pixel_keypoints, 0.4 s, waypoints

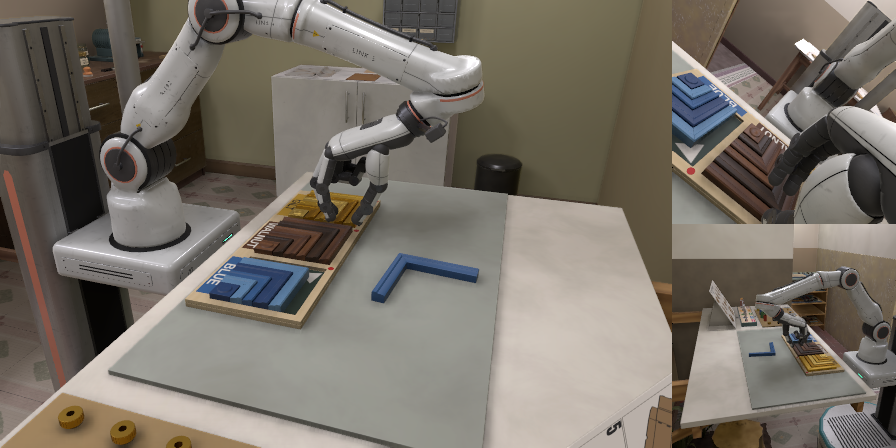R 17 -22 974, -17 88 45, -97 -23 10, 26, tips 21 43 177, 34 90 178, 9 90 178, -14 57 94, -30 56 84. Base. Camera 472, 0 -91 -42

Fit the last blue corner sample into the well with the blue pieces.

R546385476550484480523484459t500500500i500500500m500500500r500500500l500500500 B500500500
